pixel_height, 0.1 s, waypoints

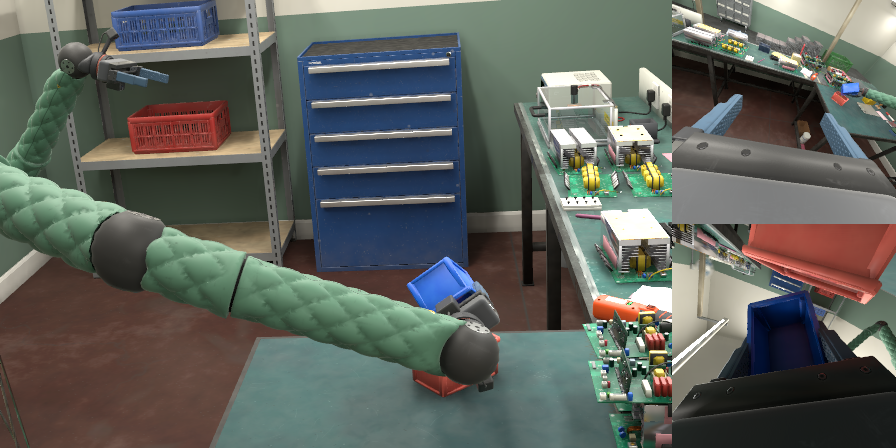R 147 619 1372, 3 9 100, -84 55 -2, 81. L -473 344 2210, 93 27 -26, -23 -11 -97, 110. Camera 761, -3 32 95, 100 8 0

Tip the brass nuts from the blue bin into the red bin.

R456286172483505489491 L152079417500500500500
